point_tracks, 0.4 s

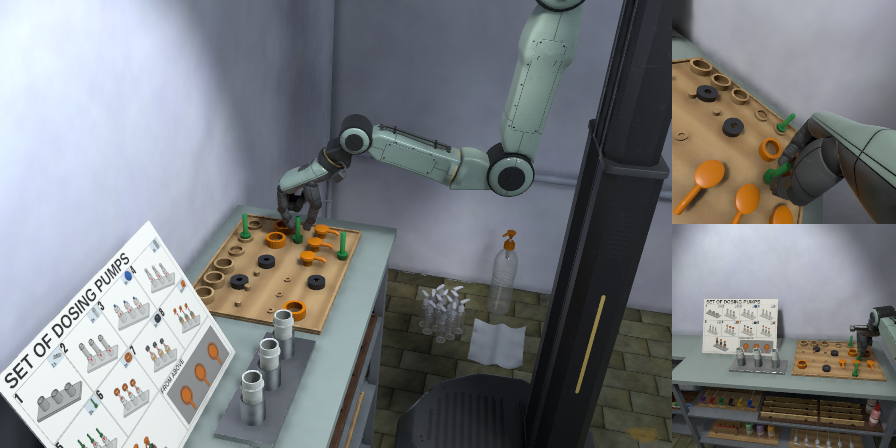R -89 -4 1648, -3 87 50, -97 -14 18, 9, tips 19 35 149, 21 73 151, 8 52 90, -14 48 79. Camera 883, 4 -87 -50
0: (297.1, 175.2, 1.588)
1: (302.8, 222.3, 1.646)
2: (290.8, 220.5, 1.651)
3: (0.019, 0.035, 0.149)
4: (0.021, 0.073, 0.151)
5: (0.008, 0.052, 0.090)
6: (-0.014, 0.048, 0.079)

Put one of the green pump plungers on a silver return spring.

0: (297.2, 177.1, 1.591)
1: (300.8, 223.7, 1.649)
2: (292.6, 222.5, 1.652)
3: (0.020, 0.042, 0.149)
4: (0.023, 0.062, 0.150)
6: (-0.014, 0.048, 0.080)
